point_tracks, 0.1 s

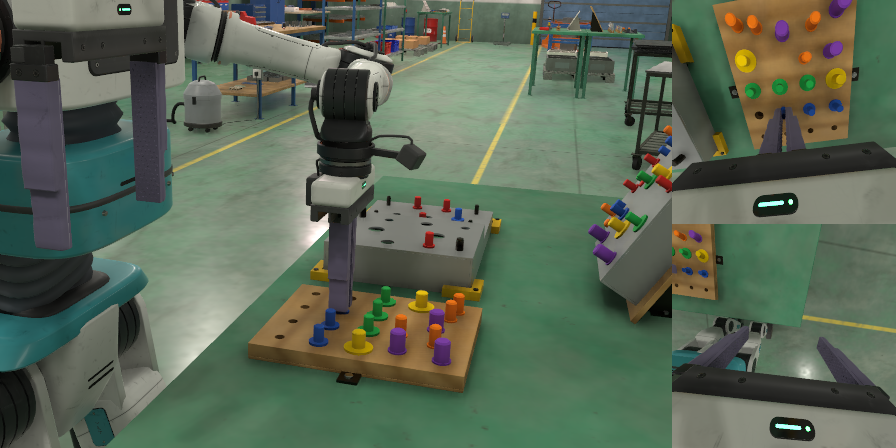R -181 -13 608, -3 96 29, -27 27 -92, 128. L 6 95 982, -3 96 29, -27 27 -92, 7. Base. Camera 413, 3 -96 -29
0: (96.6, 51.2, 0.573)
1: (151.9, 185.2, 0.676)
2: (47.8, 232.7, 0.540)
10: (342.7, 207.2, 0.948)
11: (336.7, 301.7, 0.969)
12: (342.3, 294.1, 0.994)
base: (0.000, 0.000, 0.000)

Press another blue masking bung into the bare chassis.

0: (96.9, 51.2, 0.574)
1: (152.2, 185.2, 0.677)
2: (48.2, 232.7, 0.540)
10: (342.9, 203.8, 0.947)
11: (337.6, 297.5, 0.971)
12: (341.7, 292.0, 0.990)
